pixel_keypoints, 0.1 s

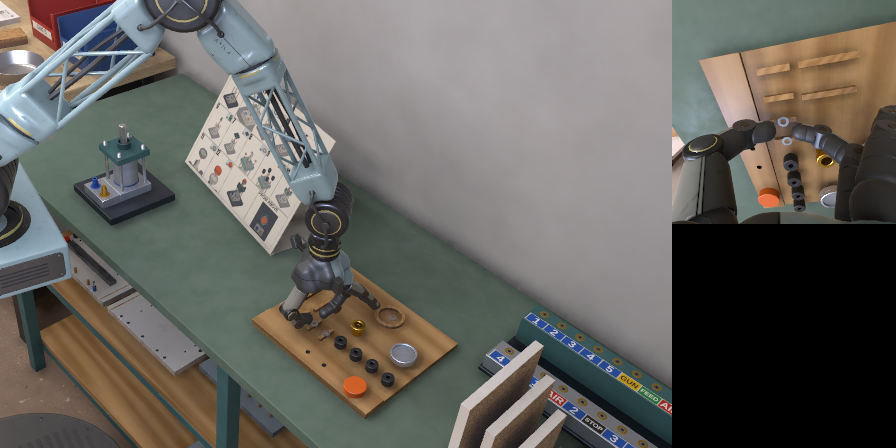R -41 191 1628, -11 79 61, 84 -26 48, 18, tips 0 -22 158, 30 122 159, 0 19 160, -30 124 157. Camera 1187, 10 -78 -61

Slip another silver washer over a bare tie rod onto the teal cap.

R483580505472650505485642503t500500500i500504496m500501500r500501500
